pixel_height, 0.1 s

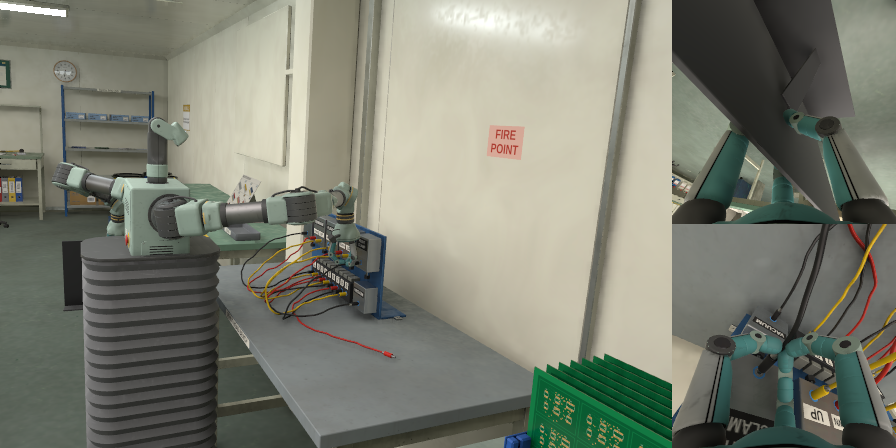R 62 469 1818, 9 99 5, -49 0 87, 3, tips 0 -11 133, 8 7 131, -6 5 133. L -913 599 2349, -12 97 22, 43 25 -87, 0, tips 0 7 147, 5 -6 146, -4 -6 145. Base. Camera 650, 1 18 98, 100 -6 0

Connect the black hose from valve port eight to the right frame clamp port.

R348264182500500500497t500507496i494495496m508493493 L117250054500500500558t500462468i460526451m538526454 B500500500
